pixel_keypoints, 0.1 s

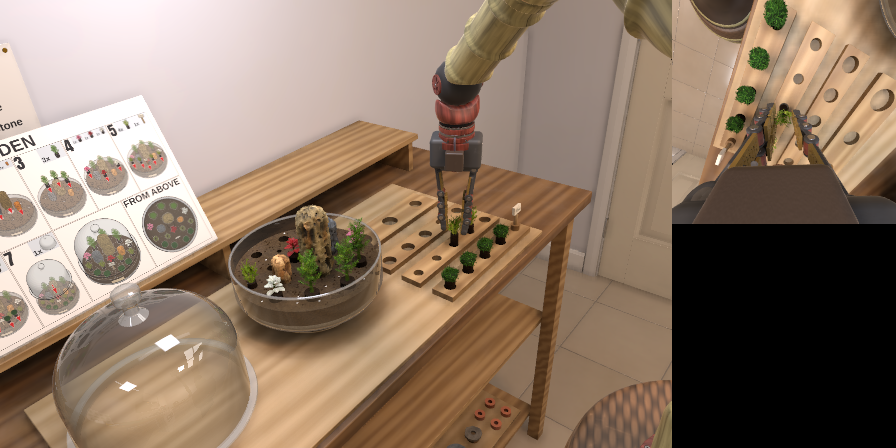R 234 -8 1085, 9 86 50, -96 -6 27, 25. Camera 644, -9 -86 -51

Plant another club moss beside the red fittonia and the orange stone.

R616386482624474482605471483
